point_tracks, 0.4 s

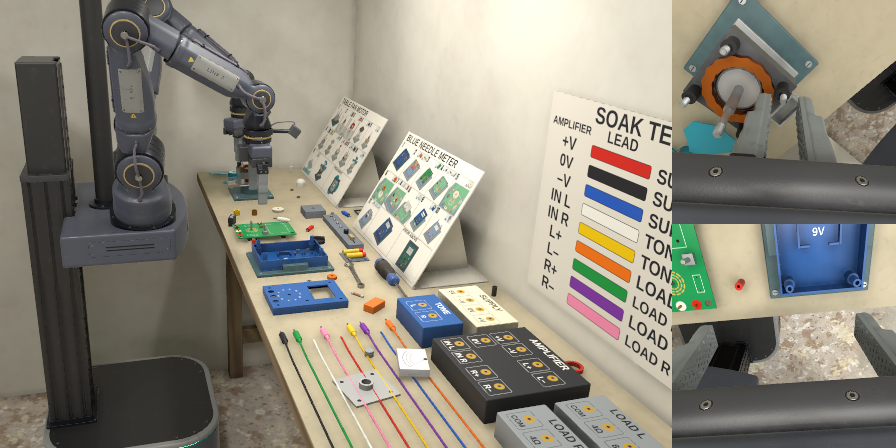R -185 -76 1622, -4 94 34, 29 33 -90, 110. L -284 -204 2083, -3 94 33, -57 26 -78, 20. Base. Camera 646, 3 -94 -34
0: (256.6, 140.6, 1.581)
1: (251.8, 182.9, 1.680)
2: (262.0, 198.9, 1.563)
10: (240.6, 116.1, 2.043)
11: (236.7, 156.7, 2.068)
12: (245.6, 154.3, 2.099)
base: (0.000, 0.000, 0.000)

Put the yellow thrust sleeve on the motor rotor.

0: (256.4, 140.6, 1.581)
1: (251.7, 182.9, 1.680)
2: (261.9, 198.8, 1.563)
10: (239.6, 95.9, 1.999)
11: (234.4, 137.9, 2.020)
12: (245.6, 135.3, 2.058)
